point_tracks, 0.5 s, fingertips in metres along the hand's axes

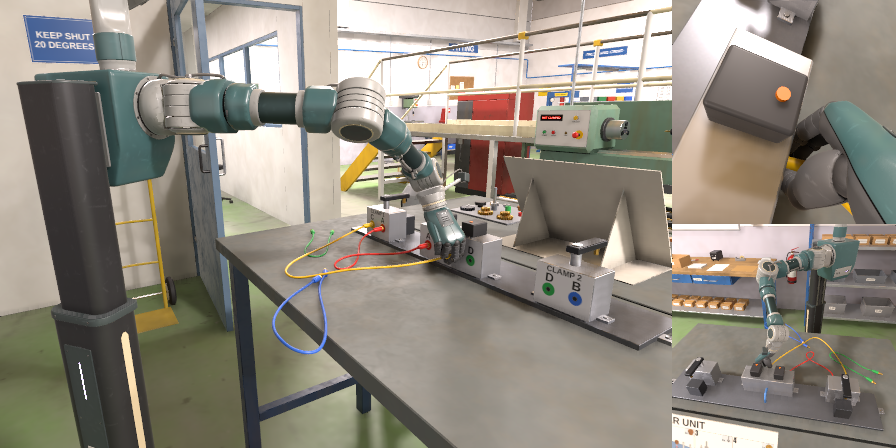R 288 87 1095, 9 81 58, 36 51 -78, 0, tips 15 44 122, 22 52 124, 6 46 122, -10 43 56, -22 42 51. Base. Camera 415, -2 -97 -26
0: (451.6, 218.7, 1.026)
1: (446.4, 255.1, 1.103)
2: (450.8, 259.6, 1.088)
3 thumb: (0.015, 0.044, 0.122)
4 index: (0.022, 0.052, 0.124)
5 middle: (0.006, 0.046, 0.122)
6 ring: (-0.010, 0.043, 0.056)
7 little: (-0.022, 0.042, 0.051)
base: (0.000, 0.000, 0.000)

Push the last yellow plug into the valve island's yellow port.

0: (449.9, 219.4, 1.024)
1: (445.1, 255.4, 1.102)
2: (449.6, 259.9, 1.087)
3 thumb: (0.015, 0.043, 0.122)
4 index: (0.022, 0.054, 0.124)
5 middle: (0.006, 0.048, 0.122)
6 ring: (-0.011, 0.042, 0.057)
7 little: (-0.021, 0.041, 0.051)
